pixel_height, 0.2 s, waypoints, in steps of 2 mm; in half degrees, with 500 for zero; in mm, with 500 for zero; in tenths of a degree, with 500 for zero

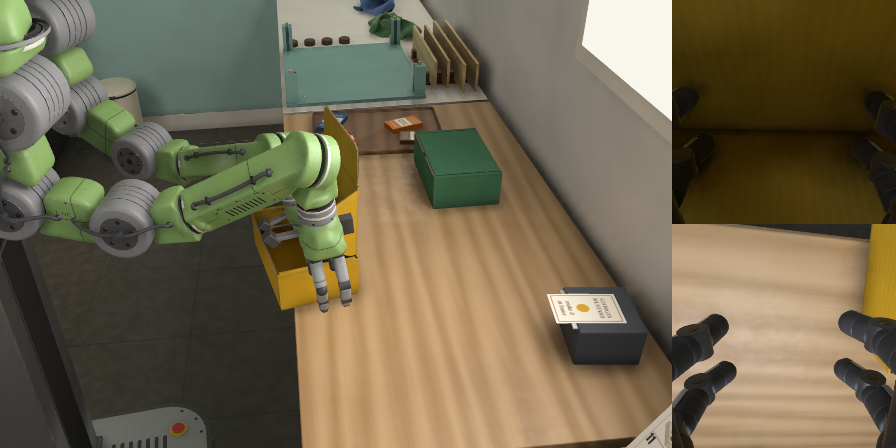R -36 716 914, 7 99 11, -22 -10 97, 71, tips 18 -43 147, 18 44 147, -18 44 147, -18 -43 146. L -54 822 1154, 30 95 10, -30 0 95, 108, tips 18 60 147, 18 -64 147, -18 -58 147, -18 58 147. Base. Camera 1711, -2 55 84, 100 3 0

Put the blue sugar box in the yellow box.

R328284497499499500501t501499500i500500500m500500499r500501500 L333248445500500499494t500498500i500504500m500499500r500501500 B500500500
